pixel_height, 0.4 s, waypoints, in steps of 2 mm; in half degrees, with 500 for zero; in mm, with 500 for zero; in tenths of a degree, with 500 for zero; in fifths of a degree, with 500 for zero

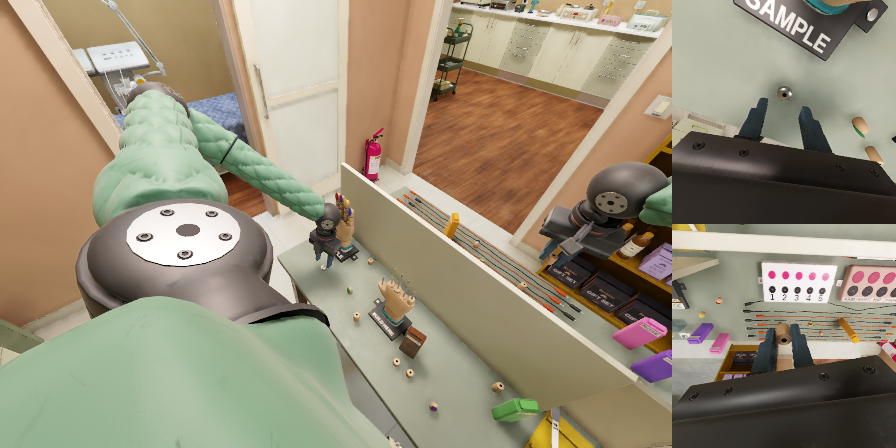R 474 477 351, 9 99 11, -79 0 61, 18. L -49 805 578, -9 99 -11, 79 0 -62, 42. Base. Head 53 46. Camera 1676, 0 73 69, 100 0 0

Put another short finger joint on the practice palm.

R494254602500446500482 L323261432500500500500 B500500500 E500500
